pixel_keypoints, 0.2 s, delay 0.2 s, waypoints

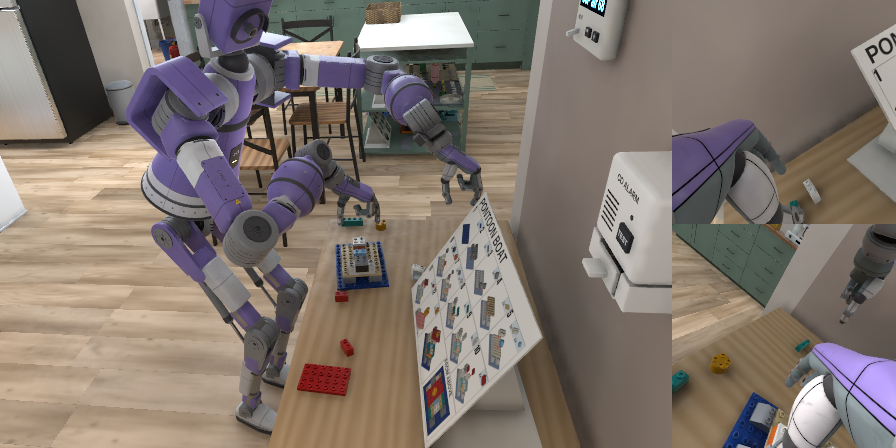R 62 -12 1274, 6 84 54, 100 -6 -1, 56, tips 16 -2 124, 15 94 125, 6 44 74, -10 40 66. L 307 -58 1186, 2 93 36, -97 -7 24, 26, tips 15 -18 124, 15 -75 125, 7 -43 74, -10 -40 66. Base. Camera 761, -7 -85 -52

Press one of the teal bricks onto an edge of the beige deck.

R516415567506473562530471563t500504500i500498500m500500499r500500500 L627391501612461501634464500t499500500i500500500m500500500r500500500 B500500500
